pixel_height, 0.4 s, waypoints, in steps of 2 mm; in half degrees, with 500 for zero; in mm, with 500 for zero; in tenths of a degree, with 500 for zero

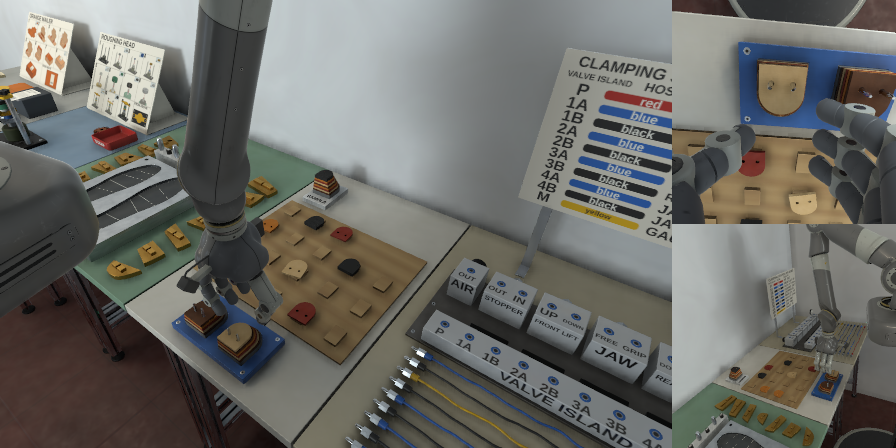R -155 554 495, 3 100 5, -82 0 57, 53, tips 0 -39 176, 30 37 178, 0 37 178, -30 37 178. Base. Camera 1451, 0 60 80, 100 -1 0

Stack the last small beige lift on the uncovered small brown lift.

R287257437495477503501m500499500r500500500 B500500500
